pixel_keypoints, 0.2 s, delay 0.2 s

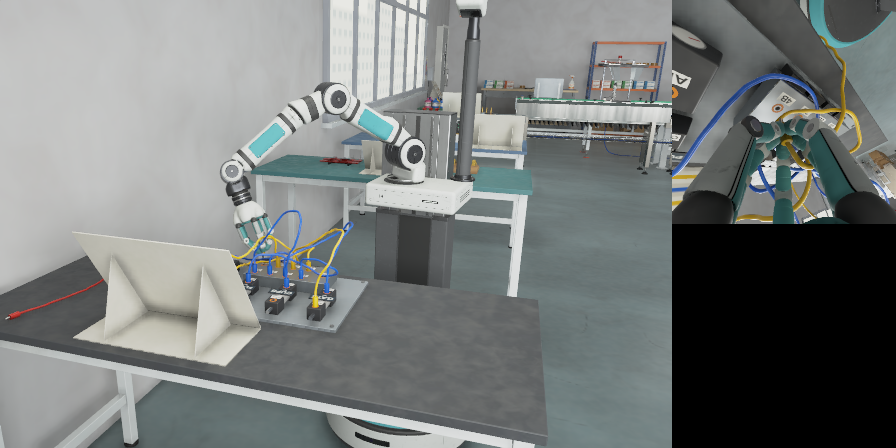R -232 75 1757, 36 93 6, 78 -27 -56, 10, tips 0 -11 145, 11 -4 147, 10 11 146, -9 11 146, -10 -4 146. Base. Camera 1499, 1 -96 -29

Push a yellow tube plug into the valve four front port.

R411481500421536502429532499t500521485i467511471m480473474r521473473l532510472 B500500500
